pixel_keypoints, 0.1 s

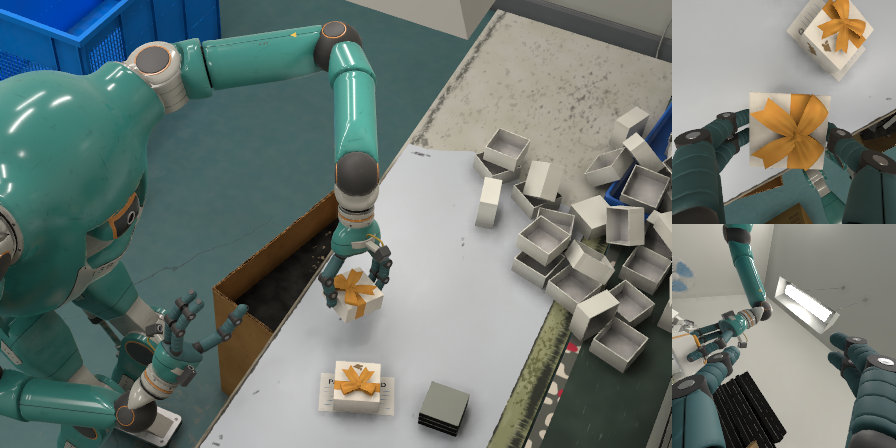R -193 135 1568, 61 -76 -23, -55 -20 -81, 100, tips 0 -59 146, 12 58 147, -12 58 147. L 33 115 1691, 0 84 55, -83 30 -47, 71, tips 0 49 145, 12 -40 146, -12 -40 146. Camera 2157, 4 -68 -73

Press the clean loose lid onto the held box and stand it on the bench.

R339703500405630501355616499t500500500i500500500m500500500 L523531516509623522545598514t500488500i500510499m500510499
